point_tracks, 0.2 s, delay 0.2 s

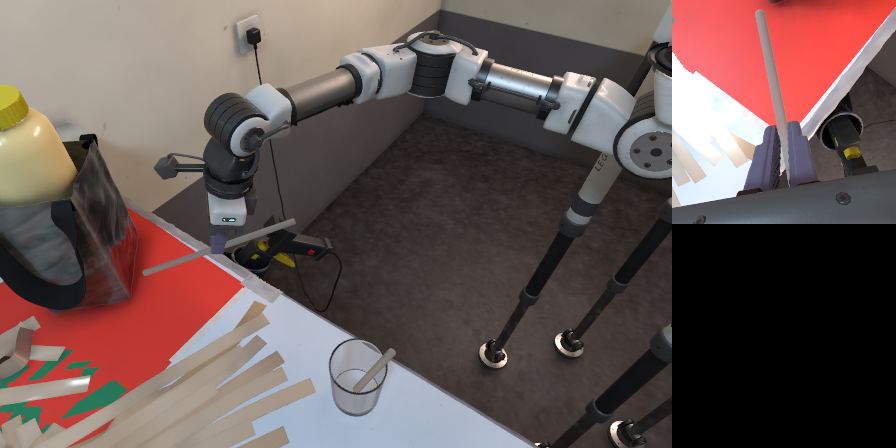R -194 31 700, -29 71 64, -26 -70 67, 9. Camera 1387, 1 -70 -71
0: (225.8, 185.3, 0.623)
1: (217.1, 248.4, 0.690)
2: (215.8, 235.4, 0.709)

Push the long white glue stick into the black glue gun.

0: (261.2, 147.1, 0.631)
1: (271.7, 209.6, 0.711)
2: (269.4, 201.6, 0.724)
